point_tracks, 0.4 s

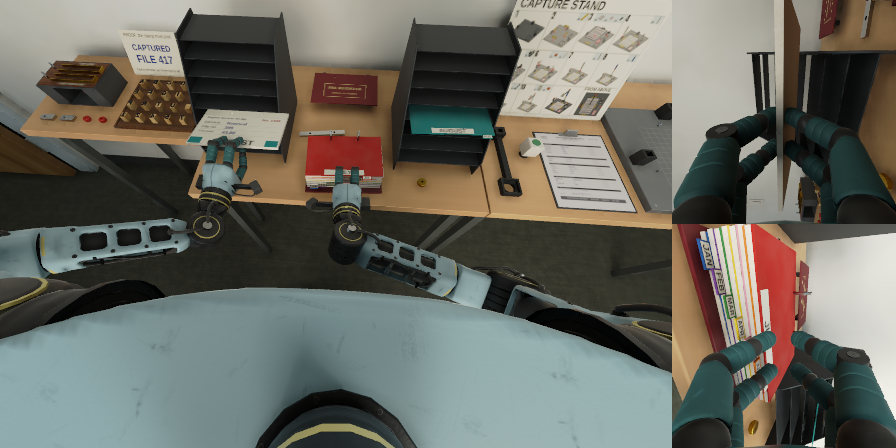R 27 -125 615, 2 -73 68, 1 -68 -73, 13, tips 19 -15 131, 19 14 131, -19 14 131, -19 -14 131. L -241 -185 557, 7 -91 40, 0 40 91, 0, tips 19 6 129, 19 -9 131, -19 -9 131, -19 7 129. Base. Head 4 67. Camera 615, 0 -39 -92
0: (345.6, 206.4, 0.533)
1: (345.0, 179.8, 0.627)
2: (345.6, 169.3, 0.603)
3: (0.019, -0.015, 0.131)
4: (0.019, 0.014, 0.131)
5: (-0.019, 0.014, 0.131)
6: (-0.019, -0.014, 0.131)
10: (218.2, 187.5, 0.508)
11: (233.8, 146.8, 0.566)
12: (230.5, 140.7, 0.547)
13: (0.019, 0.006, 0.129)
14: (0.019, -0.009, 0.131)
15: (-0.019, -0.009, 0.131)
16: (-0.019, 0.007, 0.129)
base: (0.000, 0.000, 0.000)
head: (0.063, 1.166)

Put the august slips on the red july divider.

0: (385.2, 198.8, 0.524)
1: (379.1, 172.0, 0.616)
2: (381.1, 161.2, 0.591)
10: (273.7, 197.2, 0.520)
11: (281.9, 154.6, 0.572)
12: (280.2, 149.2, 0.554)
13: (0.019, -0.007, 0.123)
14: (0.019, 0.018, 0.114)
15: (-0.019, 0.018, 0.114)
16: (-0.019, -0.016, 0.117)
